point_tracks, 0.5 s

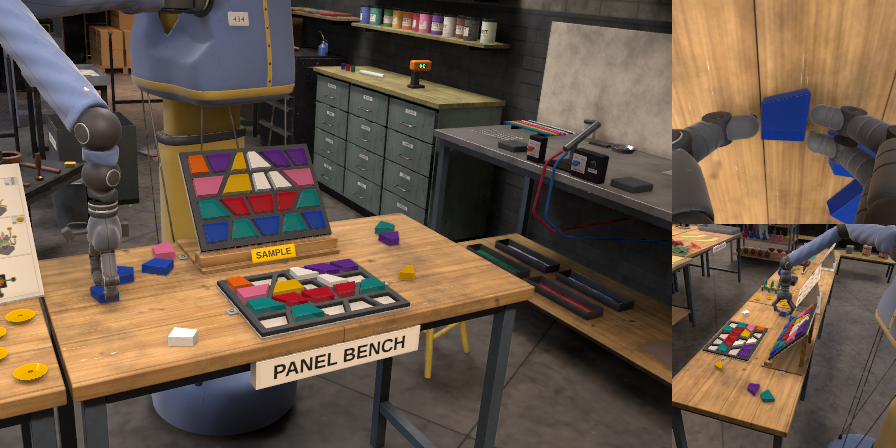R -504 143 1506, -7 93 35, -42 -35 84, 47, tips 0 -36 159, 15 34 161, -15 34 160. Base. Camera 693, 6 -94 -34
0: (103.8, 237.6, 1.464)
1: (108.7, 294.6, 1.478)
2: (104.3, 281.7, 1.534)
3: (0.000, -0.036, 0.159)
4: (0.015, 0.034, 0.161)
5: (-0.015, 0.034, 0.160)
base: (0.000, 0.000, 0.000)

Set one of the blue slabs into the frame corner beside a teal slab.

0: (103.4, 237.6, 1.463)
1: (107.5, 292.4, 1.487)
2: (104.7, 284.0, 1.524)
3: (0.000, -0.025, 0.159)
4: (0.015, 0.027, 0.161)
5: (-0.015, 0.029, 0.160)
